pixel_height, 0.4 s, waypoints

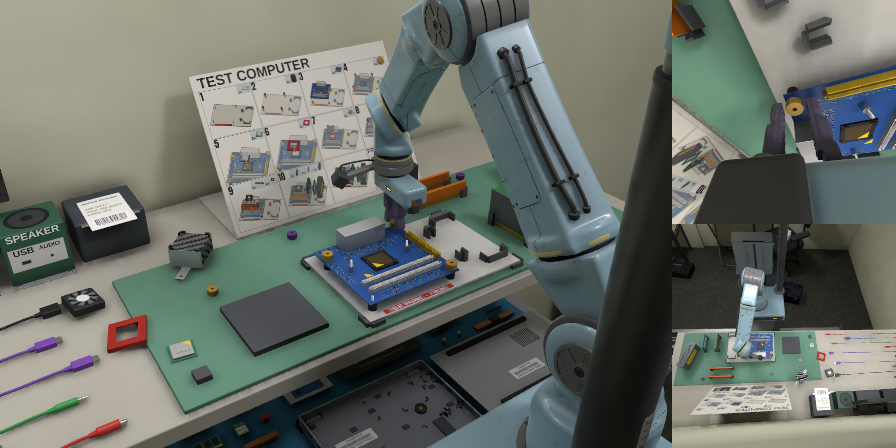R 85 572 1011, 0 100 0, 44 0 -90, 23. Base. Camera 625, -1 50 86, 100 2 0

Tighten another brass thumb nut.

R388217053500399500500 B500500500
